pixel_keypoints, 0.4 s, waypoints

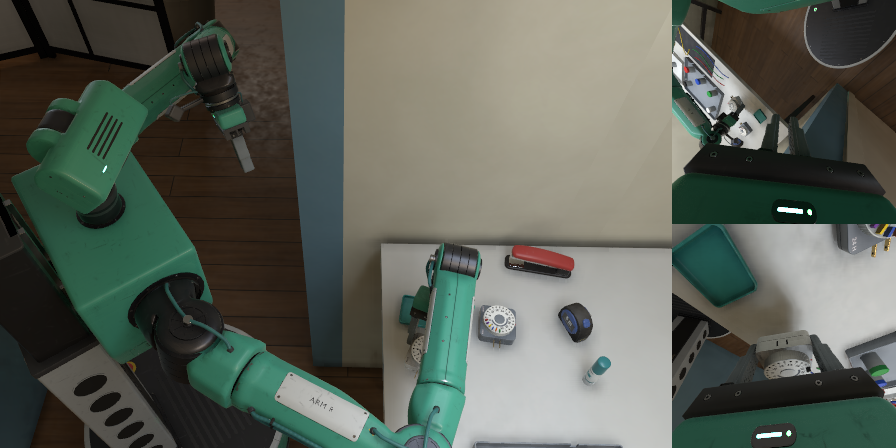R 192 245 1234, -14 82 55, 91 33 -26, 74. L -173 -117 1175, 26 83 48, -34 -39 85, 14. Camera 1214, -1 -58 -82

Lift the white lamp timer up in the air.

R576571494545618504573658488 L388322500
